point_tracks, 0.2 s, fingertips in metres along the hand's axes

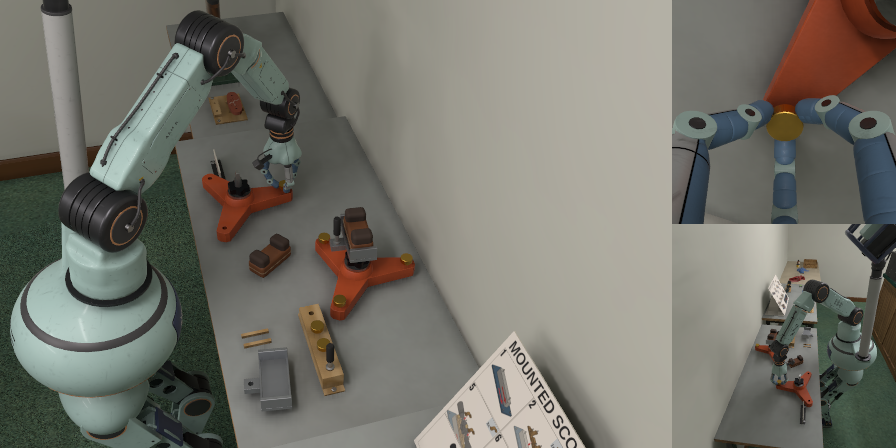R -135 -104 1879, -1 74 67, -38 -62 69, 21, tips 0 -18 146, 17 9 146, -16 11 146. Base. Camera 1237, 1 -74 -67
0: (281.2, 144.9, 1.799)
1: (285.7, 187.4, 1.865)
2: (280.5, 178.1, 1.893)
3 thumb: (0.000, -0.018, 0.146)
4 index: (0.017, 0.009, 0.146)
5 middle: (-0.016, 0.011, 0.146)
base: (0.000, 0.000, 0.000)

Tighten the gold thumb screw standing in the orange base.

0: (281.6, 144.9, 1.798)
1: (282.5, 185.7, 1.869)
2: (284.4, 179.3, 1.889)
3 thumb: (0.000, -0.003, 0.139)
4 index: (-0.002, -0.001, 0.135)
5 middle: (0.001, -0.001, 0.135)
